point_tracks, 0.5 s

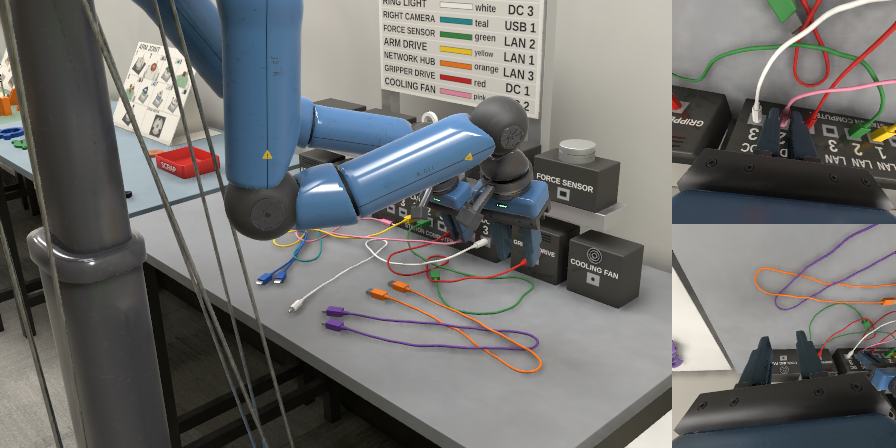R 268 40 1137, 26 76 60, -80 -18 57, 34. L 245 16 1515, 37 72 59, -64 -26 72, 16. Base. Camera 654, -5 -93 -38
0: (507.6, 186.5, 1.065)
1: (535.1, 254.4, 1.121)
2: (500.9, 246.8, 1.152)
10: (442.5, 185.2, 1.444)
11: (453.5, 228.5, 1.528)
12: (467.4, 233.4, 1.502)
base: (0.000, 0.000, 0.000)

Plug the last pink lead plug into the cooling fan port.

0: (507.2, 186.3, 1.064)
1: (534.7, 254.2, 1.121)
2: (500.5, 246.7, 1.152)
10: (401.2, 168.0, 1.443)
11: (410.3, 213.3, 1.527)
12: (422.9, 219.2, 1.501)
